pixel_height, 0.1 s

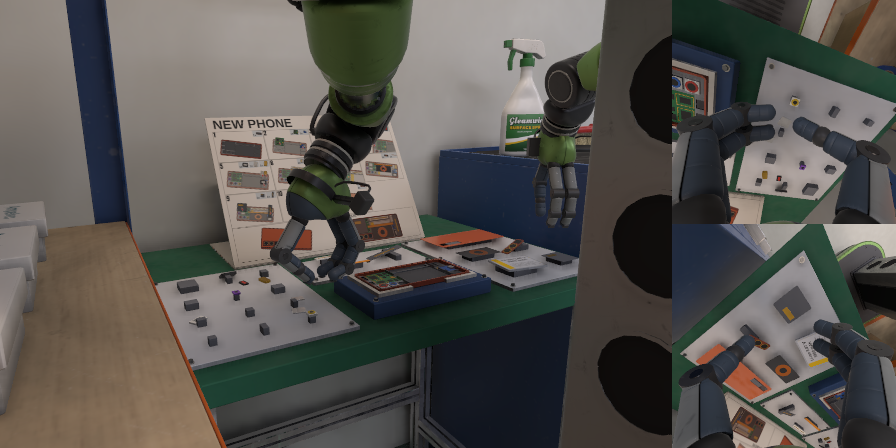R 375 184 844, 0 100 0, -5 0 -100, 65, tips 0 -42 146, 12 40 147, -12 40 147. L -26 220 607, -3 100 -4, -76 -5 -65, 17, tips 0 17 129, 12 -17 130, -12 -16 130. Base. Camera 271, 0 23 97, 100 2 0

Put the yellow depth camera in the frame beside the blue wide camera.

R548212087500500500501t500500500i500500500m500500500 L309286047500501501501t500500501i500500500m500499501 B500500500
